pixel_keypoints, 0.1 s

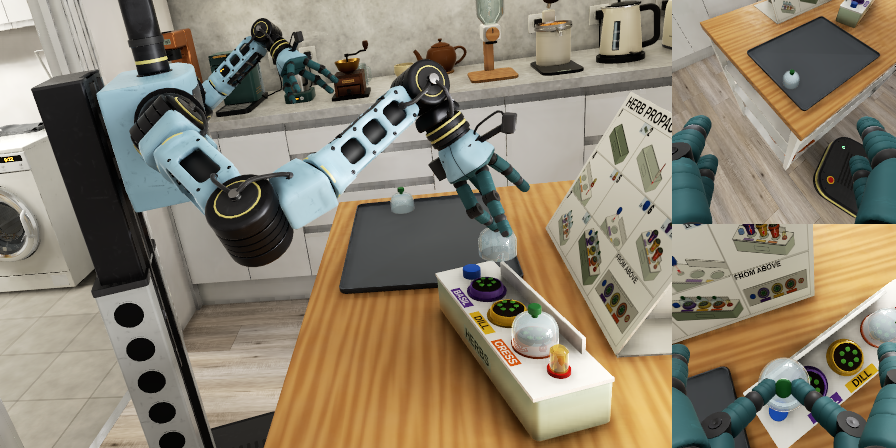R 248 -15 824, 59 80 11, -42 42 -80, 112, tips 19 -80 124, 19 79 125, -19 12 131, -19 -14 131. L -59 -355 1481, 59 75 -28, -72 34 -61, 112, tips 19 66 131, 19 -66 131, -19 -66 131, -19 66 131. Camera 1385, -15 -91 -39

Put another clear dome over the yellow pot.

R627402431691486418656546423t500500500i500500500m500481491r500519492 L451252500458305500495291500
